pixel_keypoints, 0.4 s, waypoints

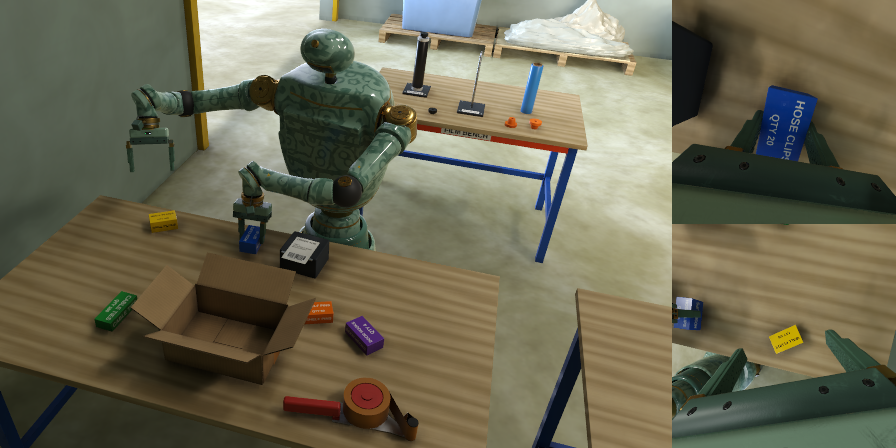R -574 -176 1852, 3 98 18, -99 5 -14, 110. L -265 43 1870, -8 89 44, -98 -15 13, 54. Base. Camera 1149, 5 -82 -57

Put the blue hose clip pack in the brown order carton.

R313357500 L434442436422495437444500438
